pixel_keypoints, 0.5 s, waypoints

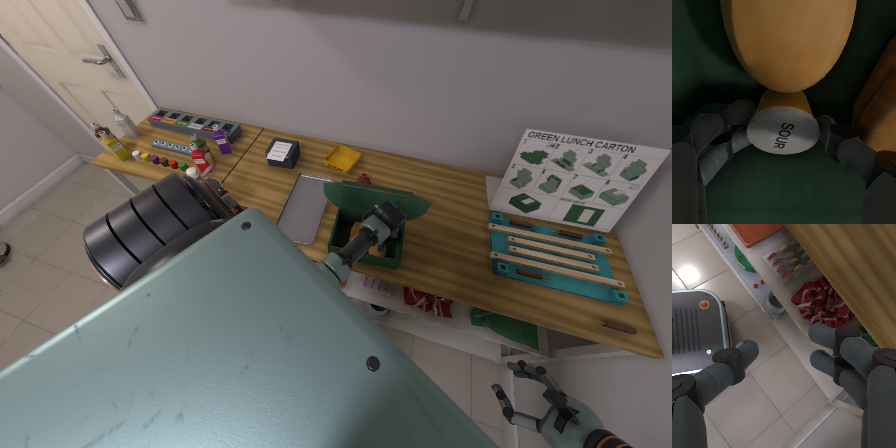R 367 333 504, -20 -3 98, 78 -62 14, 39, tips 0 -28 145, 12 27 147, -12 28 146. L 159 29 859, 9 20 98, -97 -19 13, 44, tips 0 31 146, 12 -30 147, -12 -30 147. Base. Head 46 57. Camera 766, 0 -55 -84

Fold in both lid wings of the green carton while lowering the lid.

R809775422705730402715697429t500501501i500499500m500497500 L543485389530499405554504398t500506500i500494500m500493500 B500500500
